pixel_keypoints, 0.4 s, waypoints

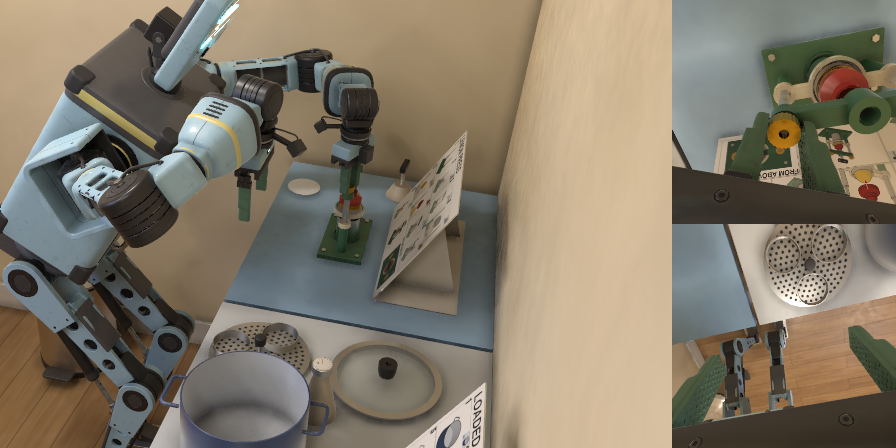R -158 -48 1568, -9 84 53, -18 51 -84, 110. L 30 -89 1916, -10 84 53, 55 -39 74, 27. Base. Camera 1132, 9 -84 -53

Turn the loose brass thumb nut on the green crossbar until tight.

R419377500 L517373501518439497505444504 B500500500
